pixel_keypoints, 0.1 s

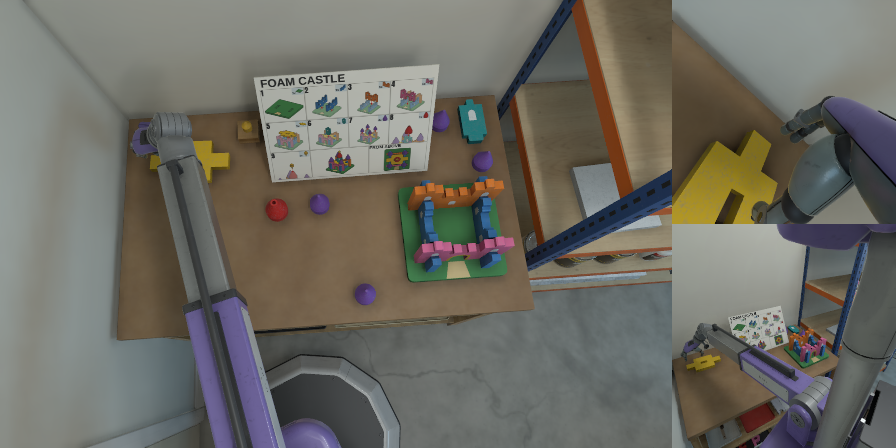R -444 -181 1194, 7 5 100, -100 -5 7, 78, tips 15 1 122, 24 94 122, 6 94 123, -8 31 78, -18 32 71. Base. Camera 2004, 0 -28 -96

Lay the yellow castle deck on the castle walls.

R303378517339394518306394512t500500500m500500500r500500500l500500500 B500500500
